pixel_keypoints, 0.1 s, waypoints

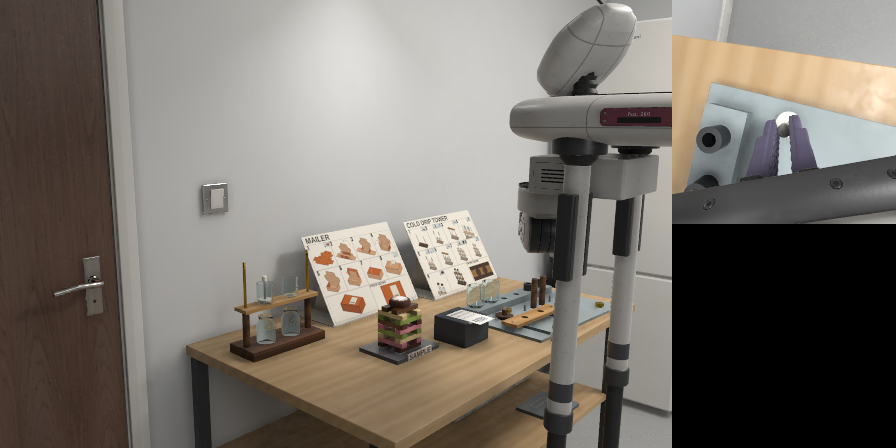R 817 185 2188, 16 84 52, 92 6 -38, 12. Base. Camera 1419, -1 -99 -17

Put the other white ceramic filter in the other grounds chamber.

R729534500725575499730576501 B500500500
